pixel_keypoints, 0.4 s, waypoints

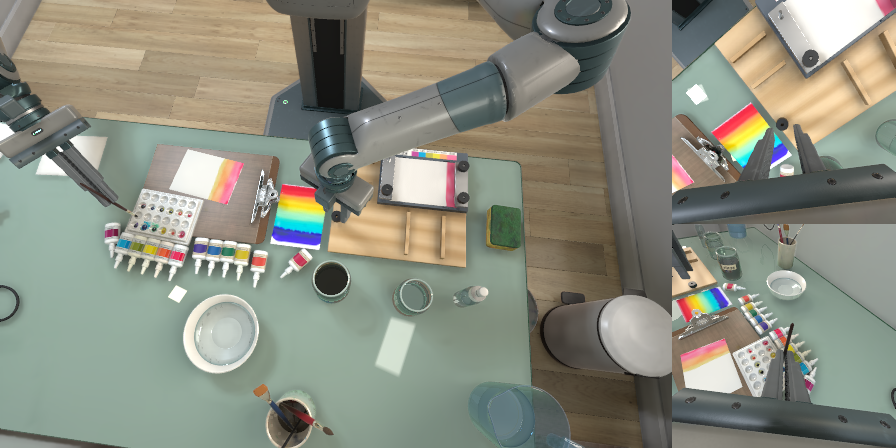R -451 -52 686, 43 74 52, -78 59 -19, 5. L 2 -28 750, 1 32 95, 82 54 -19, 34. Base. Camera 770, -1 -32 -95

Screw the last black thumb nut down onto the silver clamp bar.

R222382496277455498269464499 L499454559509495550491475550 B500500500
